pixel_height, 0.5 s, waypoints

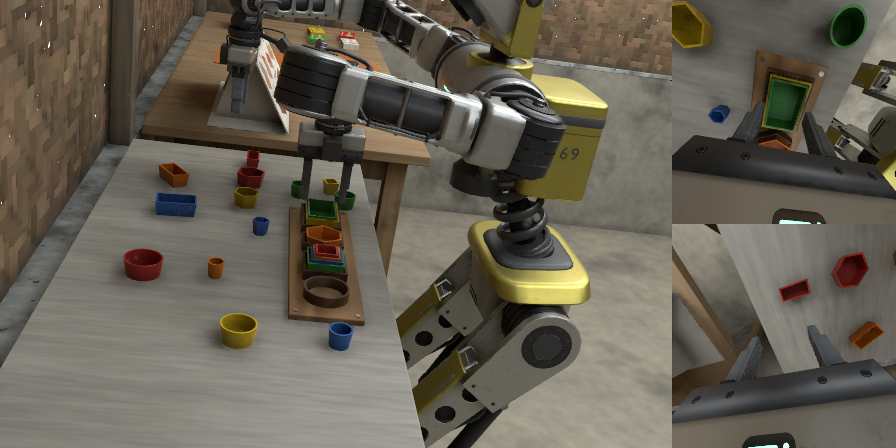R -138 455 1593, 0 100 0, -3 0 -100, 64. L 50 514 1292, 0 100 0, 100 0 5, 54. Base. Camera 581, 6 40 91, 99 -14 0

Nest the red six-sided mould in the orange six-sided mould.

R247132089500540501500 L326174131500500500540 B500500500
